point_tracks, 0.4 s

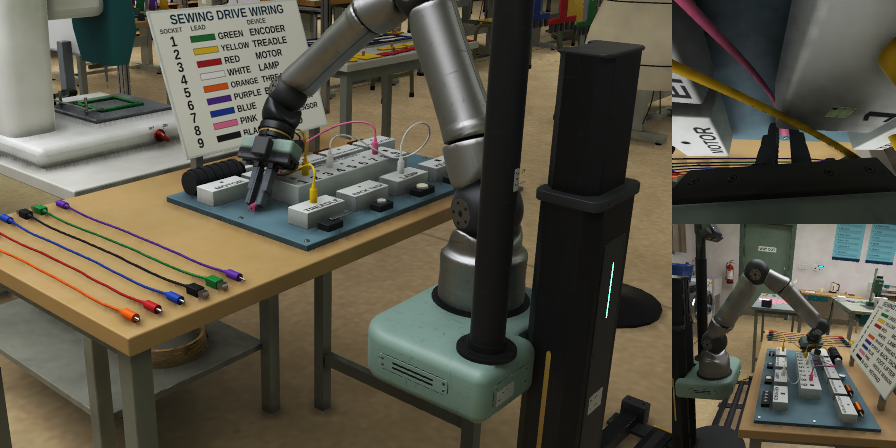R -152 -46 1601, -26 94 -21, 90 16 -41, 13. Base. Camera 539, 1 -94 -34
0: (272.5, 140.7, 1.626)
1: (247.8, 197.6, 1.607)
2: (262.6, 200.1, 1.594)
base: (0.000, 0.000, 0.000)

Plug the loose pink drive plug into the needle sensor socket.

0: (271.8, 118.2, 1.608)
1: (251.5, 177.3, 1.595)
2: (260.7, 178.8, 1.586)
